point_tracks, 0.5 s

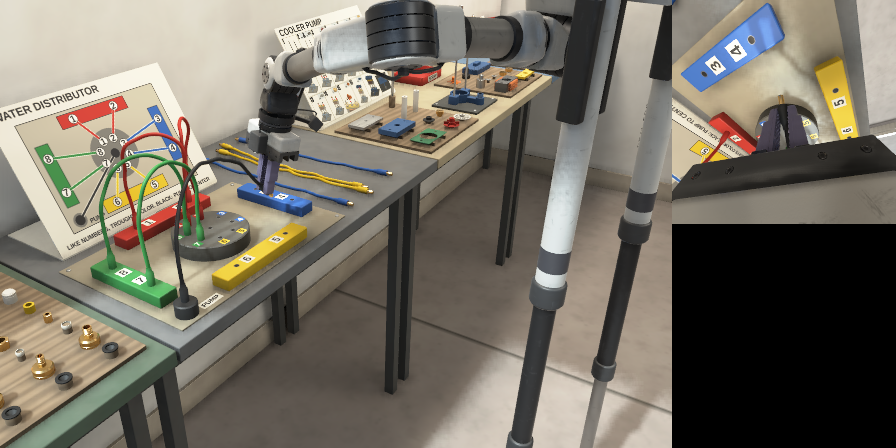R -139 -76 1301, -19 88 43, 64 44 -63, 12. Base. Camera 641, -2 -88 -47
0: (273.8, 127.2, 1.250)
1: (259.8, 181.3, 1.311)
2: (269.2, 187.9, 1.291)
base: (0.000, 0.000, 0.000)

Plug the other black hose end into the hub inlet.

0: (264.1, 133.4, 1.241)
1: (236.4, 186.7, 1.280)
2: (240.5, 191.3, 1.265)
